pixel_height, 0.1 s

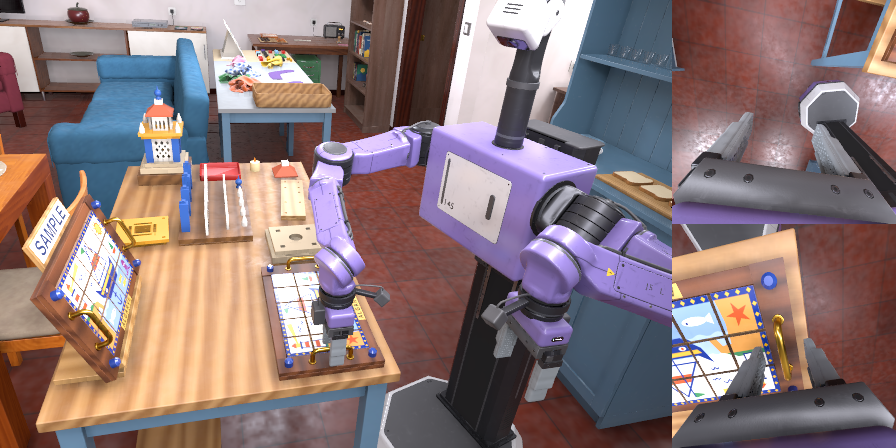R 38 680 728, 1 100 0, 23 0 -97, 53. L 324 541 550, 0 100 0, -23 0 97, 81. Base. Camera 733, 3 48 88, 100 -6 0

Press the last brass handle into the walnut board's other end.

R334332094500500500540 L518369192500500500513 B500500500
